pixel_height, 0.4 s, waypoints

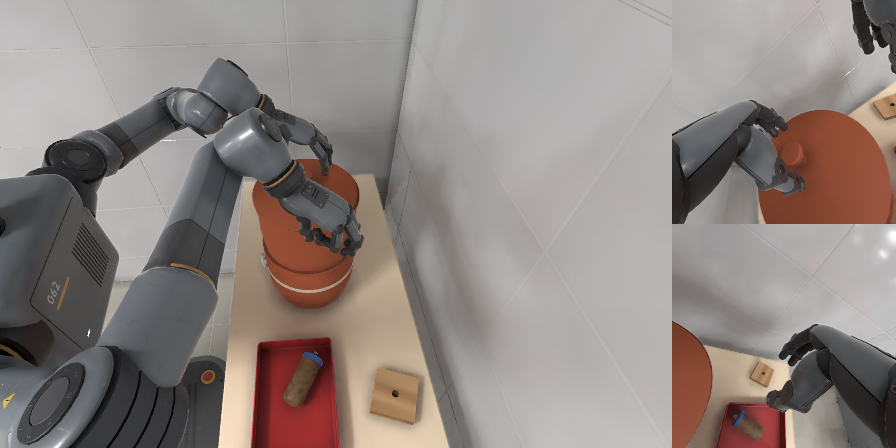R -6 488 410, 0 100 1, 95 0 -31, 52, tips 17 12 123, 27 81 124, 6 81 124, -13 40 67. L -63 490 606, 10 100 3, -99 10 -10, 75, tips 17 -1 124, 28 -92 125, 6 -93 125, -17 -93 122. Camera 908, 1 74 68, 100 -2 0

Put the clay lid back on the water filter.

R327239420500500500501t500500500i500500500m500500500r500500499 L279138465500500500501t500500500i500500500m500500500r500500500
